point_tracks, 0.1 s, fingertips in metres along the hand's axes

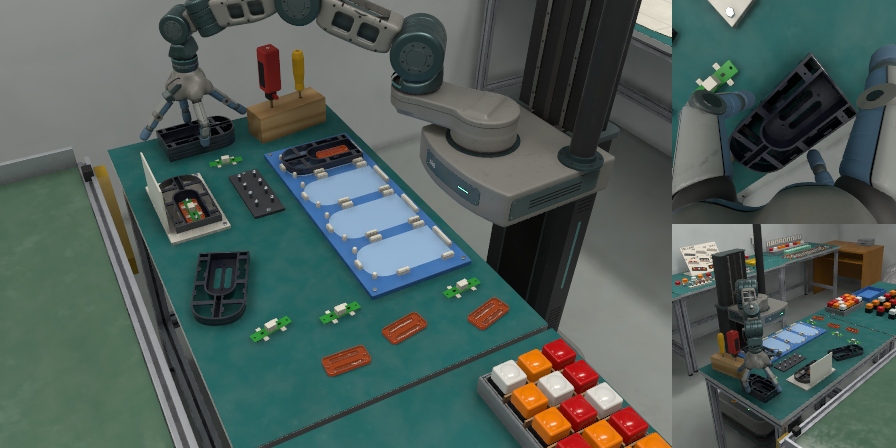R -342 -234 1630, 1 78 62, -49 -54 69, 106, tips 0 -62 157, 124 0 138, 0 63 158, -124 0 138. Base. Camera 1675, -1 -78 -62
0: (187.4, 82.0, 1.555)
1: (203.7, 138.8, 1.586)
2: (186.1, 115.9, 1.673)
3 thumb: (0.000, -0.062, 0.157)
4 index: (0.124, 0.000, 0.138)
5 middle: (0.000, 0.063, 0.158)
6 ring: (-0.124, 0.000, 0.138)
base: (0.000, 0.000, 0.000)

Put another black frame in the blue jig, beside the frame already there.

0: (187.8, 84.1, 1.558)
1: (203.1, 139.6, 1.594)
2: (187.1, 118.7, 1.672)
3 thumb: (0.000, -0.058, 0.157)
4 index: (0.123, 0.000, 0.139)
5 middle: (0.000, 0.058, 0.158)
6 ring: (-0.124, 0.000, 0.139)
